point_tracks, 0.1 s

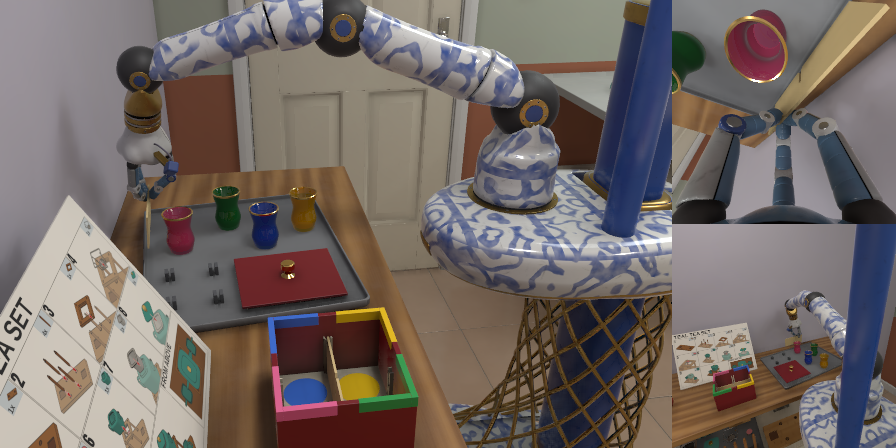R -352 -58 1150, -17 74 65, -96 2 -27, 0, tips 0 -11 145, 5 2 146, -5 2 146. Base. Camera 584, 0 -89 -46
0: (142.7, 137.7, 1.072)
1: (150.5, 191.5, 1.152)
2: (139.2, 191.5, 1.147)
3: (0.000, -0.011, 0.145)
4: (0.005, 0.002, 0.146)
5: (-0.005, 0.002, 0.146)
base: (0.000, 0.000, 0.000)

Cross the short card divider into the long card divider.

0: (147.9, 121.7, 1.032)
1: (163.6, 178.6, 1.117)
2: (133.9, 179.5, 1.100)
3: (0.000, 0.012, 0.130)
4: (-0.025, -0.014, 0.118)
5: (0.024, -0.014, 0.119)
